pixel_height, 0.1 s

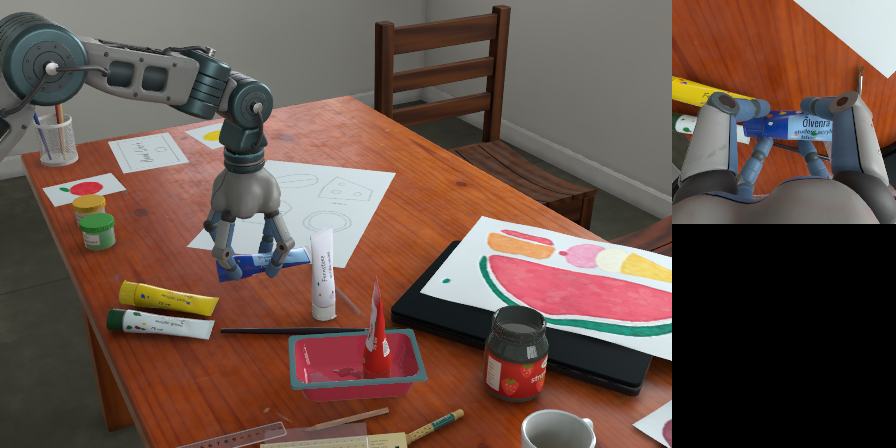R -145 613 1064, -2 100 -1, 87 1 -49, 61, tips 0 -38 156, 42 0 157, 0 42 157, -36 0 156. Camera 686, -1 46 89, 100 1 0

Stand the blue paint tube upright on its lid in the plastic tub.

R239263082501502481485t500504499i486500496m500488497r508500498
